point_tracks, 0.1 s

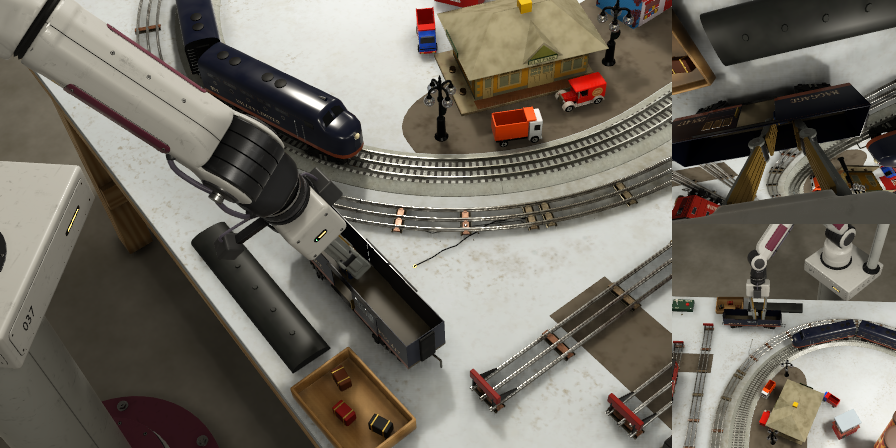R 15 41 1152, 41 39 83, -57 -60 56, 25. Camera 983, -11 -62 -77
0: (306.1, 218.6, 1.053)
1: (357.7, 266.8, 1.140)
2: (337.0, 244.9, 1.165)

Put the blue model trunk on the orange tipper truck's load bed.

0: (305.4, 215.3, 1.048)
1: (351.4, 257.7, 1.142)
2: (342.1, 248.0, 1.153)
